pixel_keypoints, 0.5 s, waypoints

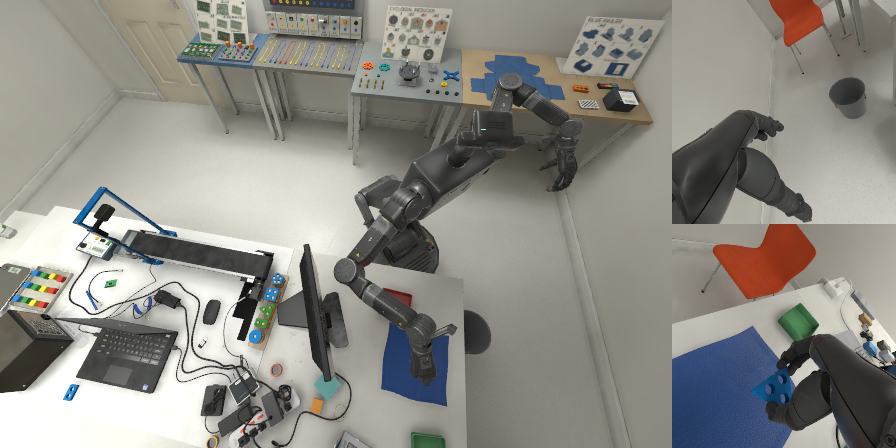R 299 497 900, 3 47 88, 20 86 -46, 44, tips 16 17 124, 24 76 125, 6 76 125, -10 43 56, -22 42 51. L 956 -204 1151, 4 47 88, -14 -87 47, 96, tips 15 12 123, 21 -106 124, 4 -106 125, -13 -107 122, -28 -104 102. Base. Camera 1163, -3 -47 -88

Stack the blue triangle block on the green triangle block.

R594708500581696496586719503t501515497i498491498m501492498r500499500l500500500 L729403501703415501717446501 B405535466
